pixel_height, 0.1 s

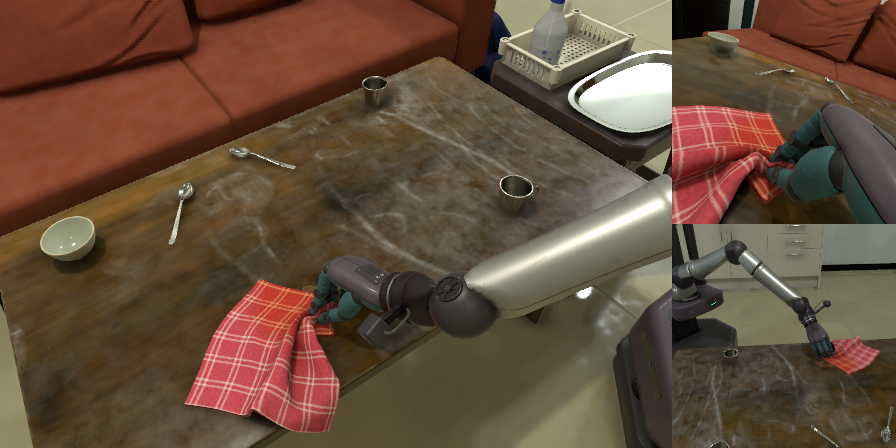R -55 618 393, -51 86 2, -52 -32 79, 0, tips 17 36 125, 21 51 126, 5 49 126, -12 49 120, -27 49 109. Camera 639, -4 74 67, 100 5 0

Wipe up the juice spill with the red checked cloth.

R347287013500511498500t502532485i498480491m500492495r500500500
